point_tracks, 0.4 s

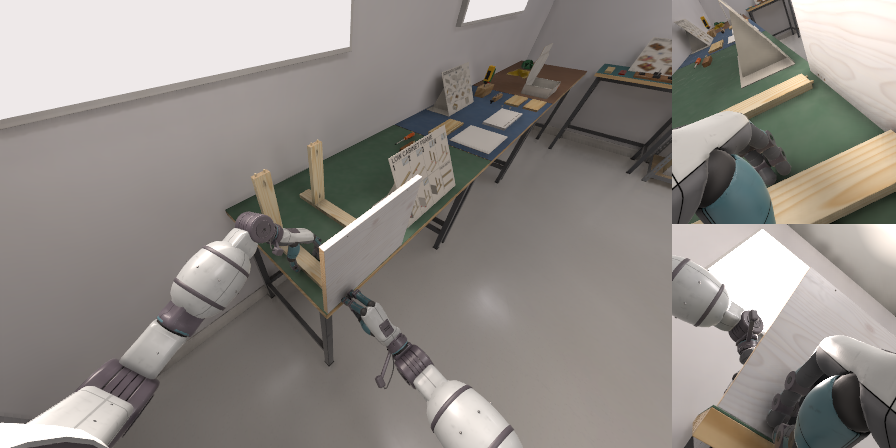R 42 244 766, -60 -28 75, -22 -85 -49, 0, tips 20 50 151, 34 63 154, 8 63 154. L -103 130 859, 13 78 62, -71 51 -49, 69, tips 21 -13 153, 33 -103 155, 9 -102 154. Base. Head 2 46. Camera 1537, 0 -70 -72
0: (375.8, 321.6, 0.676)
1: (348.9, 301.8, 0.771)
2: (347.7, 297.5, 0.761)
3: (0.020, 0.050, 0.151)
4: (0.034, 0.063, 0.154)
5: (0.008, 0.063, 0.154)
10: (298.7, 234.2, 0.785)
11: (296.5, 266.8, 0.837)
12: (315.6, 252.3, 0.880)
13: (0.021, -0.013, 0.153)
14: (0.033, -0.103, 0.155)
15: (0.009, -0.102, 0.154)
base: (0.000, 0.000, 0.000)
head: (0.036, 0.802)

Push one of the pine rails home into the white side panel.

0: (375.7, 321.5, 0.676)
1: (348.9, 301.8, 0.771)
2: (347.6, 297.3, 0.761)
3: (0.021, 0.062, 0.146)
4: (0.032, 0.057, 0.152)
5: (0.007, 0.058, 0.151)
10: (297.3, 228.9, 0.775)
11: (296.3, 263.4, 0.821)
12: (316.0, 249.0, 0.864)
15: (0.009, -0.103, 0.154)
